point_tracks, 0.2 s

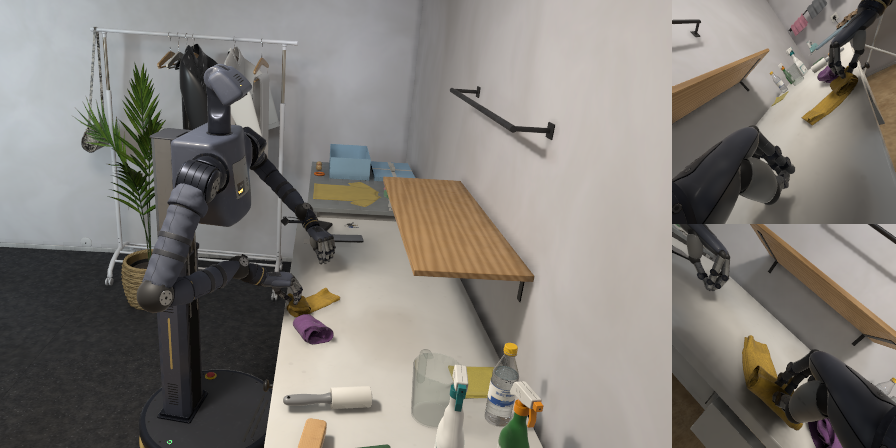R -147 248 1867, 34 84 43, 90 -43 12, 1, tips 19 43 123, 25 60 126, 4 58 125, -12 53 122, -28 54 110. L -54 139 2152, 15 99 2, -53 6 85, 0, tips 10 -42 121, 21 -48 125, 4 -51 126, -13 -51 122, -27 -53 109. Base. Camera 1042, 6 -93 -35
0: (276.5, 269.0, 1.816)
1: (287.6, 299.7, 1.866)
2: (293.5, 296.8, 1.869)
3: (0.019, 0.043, 0.123)
4: (0.025, 0.060, 0.126)
5: (0.004, 0.058, 0.125)
6: (-0.012, 0.053, 0.122)
7: (-0.028, 0.054, 0.110)
10: (316.0, 228.4, 2.149)
11: (319.4, 259.7, 2.160)
12: (322.1, 259.7, 2.143)
13: (0.010, -0.042, 0.121)
14: (0.021, -0.048, 0.125)
15: (0.004, -0.051, 0.126)
16: (-0.013, -0.051, 0.122)
17: (-0.027, -0.053, 0.109)
base: (0.000, 0.000, 0.000)

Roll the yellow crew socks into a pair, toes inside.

0: (281.4, 265.3, 1.813)
1: (287.4, 297.5, 1.861)
2: (293.2, 295.4, 1.865)
3: (0.021, 0.078, 0.102)
4: (0.020, 0.034, 0.114)
5: (0.004, 0.048, 0.119)
6: (-0.013, 0.053, 0.121)
7: (-0.028, 0.053, 0.110)
10: (316.0, 228.5, 2.148)
11: (319.4, 259.8, 2.159)
12: (322.1, 259.8, 2.142)
13: (0.009, -0.043, 0.120)
14: (0.021, -0.047, 0.124)
15: (0.004, -0.050, 0.125)
